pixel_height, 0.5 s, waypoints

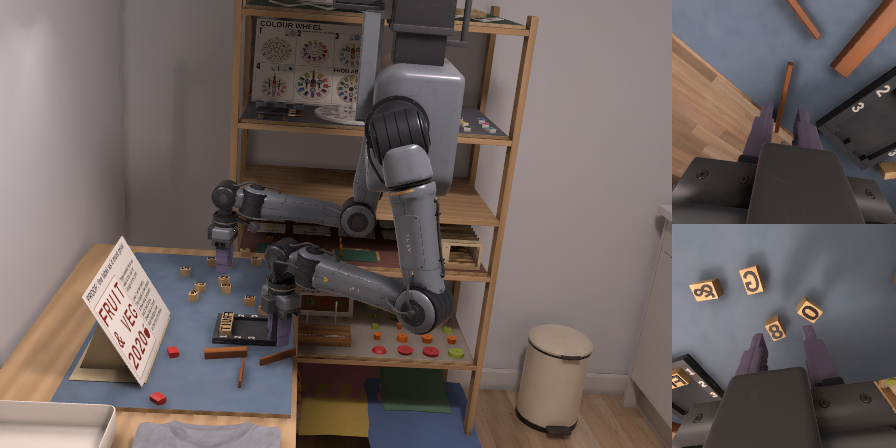R -250 833 1934, 0 100 0, 14 0 99, 42. L -70 848 1565, 0 100 0, -61 0 79, 26. Base. Camera 920, 3 33 94, 100 -8 0

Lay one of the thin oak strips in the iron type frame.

R223264085500504500500 L279342058500500500500 B500500500
